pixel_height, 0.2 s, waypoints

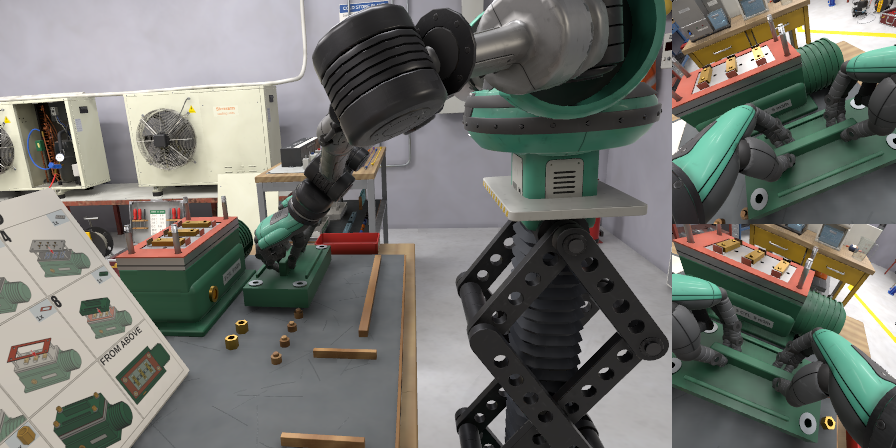R -99 298 920, -8 94 -34, -99 -3 16, 7, tips 15 35 123, 25 57 125, 6 58 125, -9 41 57, -21 40 52. L -113 300 831, 3 93 36, 99 3 -15, 7, tips 15 -35 124, 25 -57 126, 6 -58 125, -10 -41 56, -22 -41 51. Base. Camera 374, -2 27 96, 100 6 0

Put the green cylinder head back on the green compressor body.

R295235097500500501493t506542474i494477489m499480487r499501499l500500500 L283249100501500501493t506457473i494526487m499523486r500498499l500500500 B500500500
